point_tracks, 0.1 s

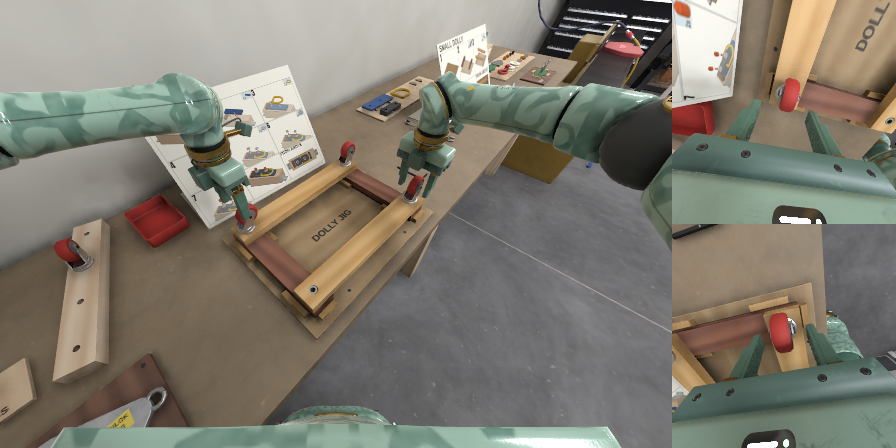R 197 -96 612, 0 64 77, 73 53 -44, 59. L -217 -41 521, 0 64 77, 76 50 -42, 63. Base. Head 0 50. Camera 501, 0 -64 -77
0: (427.0, 142.2, 0.520)
1: (399.9, 177.8, 0.630)
2: (427.3, 192.2, 0.595)
10: (212.4, 156.2, 0.429)
11: (245.7, 213.2, 0.504)
12: (222.9, 194.9, 0.538)
base: (0.000, 0.000, 0.000)
head: (-0.001, 0.872)

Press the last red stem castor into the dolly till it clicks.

0: (428.7, 136.8, 0.511)
1: (400.9, 174.0, 0.620)
2: (428.8, 188.4, 0.585)
10: (179.0, 151.0, 0.409)
11: (221.8, 209.0, 0.488)
12: (193.8, 194.4, 0.515)
